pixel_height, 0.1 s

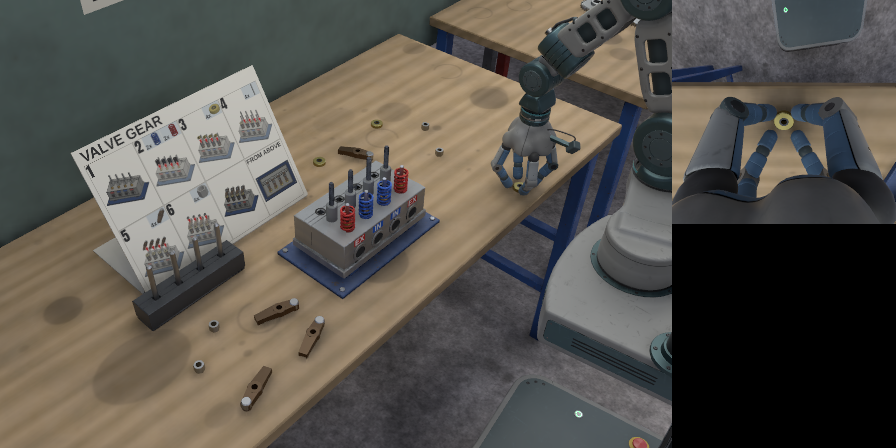R 399 972 1230, 0 100 -1, -100 0 -3, 35, tips 0 -27 157, 27 0 157, 0 27 157, -27 0 158. Base. Camera 996, -1 67 75, 100 1 0

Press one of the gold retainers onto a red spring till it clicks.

R520180021500500500501t500500500i499500500m500500500r500500500
